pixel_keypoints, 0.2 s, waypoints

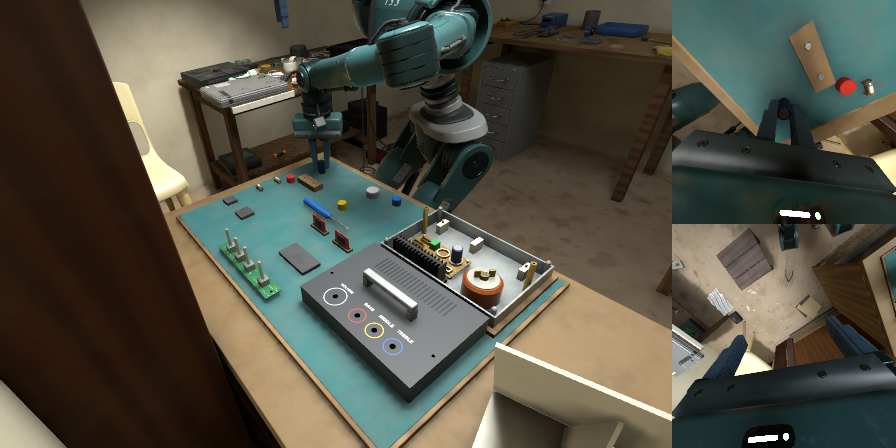R -156 -595 1137, 6 81 58, 24 55 -80, 110. L -37 -152 967, 5 81 59, -99 -2 12, 18. Base. Camera 477, -6 -81 -58

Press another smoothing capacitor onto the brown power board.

L480338500479407499490407501 B500500500
